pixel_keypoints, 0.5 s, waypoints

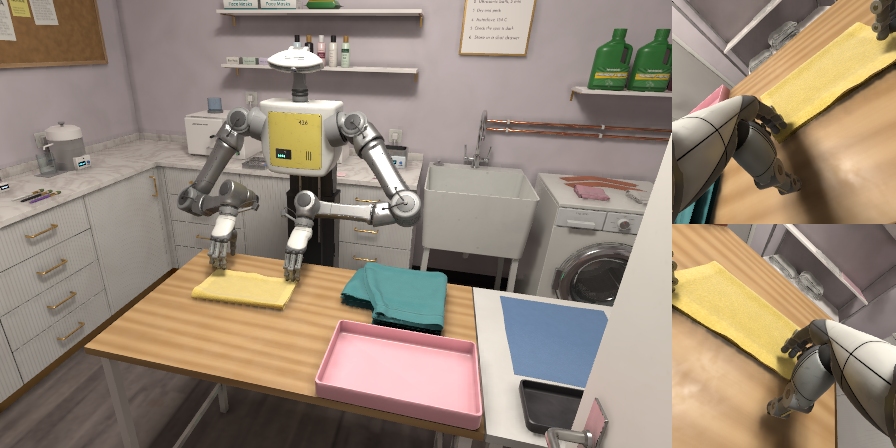R -372 120 1416, -2 92 40, -20 39 -90, 80, tips 11 3 134, 25 99 136, 7 99 135, -11 100 131. L -141 156 1397, -2 92 40, 21 -38 90, 81, tips 11 -2 134, 25 -100 136, 7 -99 136, -11 -100 131. Base. Camera 730, 2 -92 -40

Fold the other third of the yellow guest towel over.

R389505499398542499385562498t500499501m500500500r499500500 L459520504464557507454580501t500501501i500499500m500500499r501500500 B500500500
